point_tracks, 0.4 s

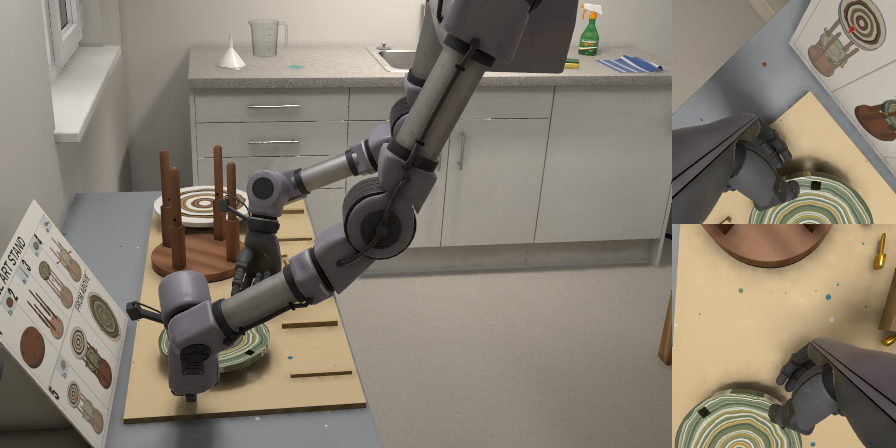R -190 144 1583, -29 77 -56, 14 61 78, 26, tips 15 27 124, 22 68 125, 5 67 125, -11 40 66, -27 37 60. L -249 239 1359, -10 12 99, -3 -99 12, 26, tips 15 -26 124, 22 -67 125, 5 -67 125, -11 -40 66, -27 -37 60. Base. Camera 1629, 3 -92 -39
0: (258.6, 248.3, 1.651)
1: (234.6, 290.8, 1.566)
2: (240.0, 303.5, 1.601)
3: (0.015, 0.027, 0.124)
4: (0.022, 0.068, 0.125)
5: (0.005, 0.067, 0.125)
6: (-0.011, 0.040, 0.066)
7: (-0.027, 0.037, 0.060)
10: (179.1, 370.7, 1.241)
11: (185.6, 352.3, 1.362)
12: (185.8, 380.3, 1.357)
13: (0.015, -0.026, 0.124)
14: (0.022, -0.067, 0.125)
15: (0.005, -0.067, 0.125)
16: (-0.011, -0.040, 0.066)
17: (-0.027, -0.037, 0.060)
base: (0.000, 0.000, 0.000)

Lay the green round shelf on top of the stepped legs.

0: (253.4, 261.8, 1.628)
1: (228.6, 305.5, 1.543)
2: (234.3, 318.2, 1.578)
3: (0.015, 0.026, 0.124)
7: (-0.027, 0.037, 0.059)
10: (188.2, 367.9, 1.274)
11: (193.4, 350.4, 1.395)
12: (193.6, 377.6, 1.390)
14: (0.022, -0.067, 0.126)
16: (-0.011, -0.040, 0.065)
17: (-0.027, -0.038, 0.060)
